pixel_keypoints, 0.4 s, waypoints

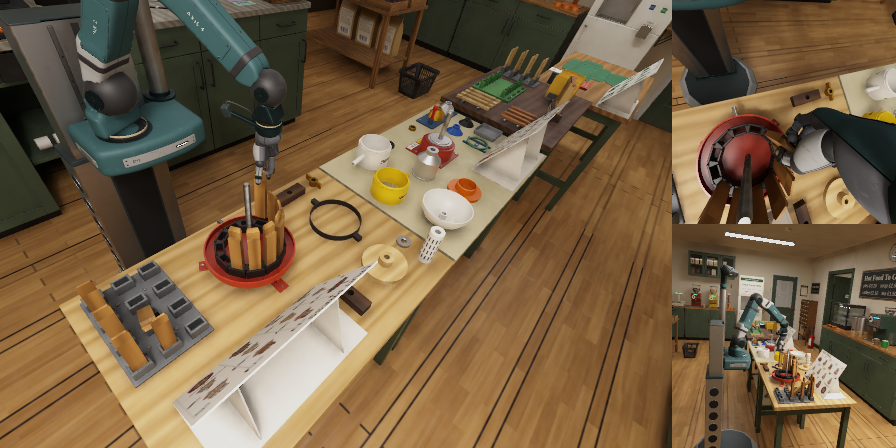R -196 -106 861, -23 96 15, 7 -13 99, 0, tips 19 55 117, 23 63 91, 5 64 94. Base. Camera 1585, 13 -69 -71

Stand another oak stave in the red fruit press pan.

R431371510420441505424441513t501507496i500499501m500499500
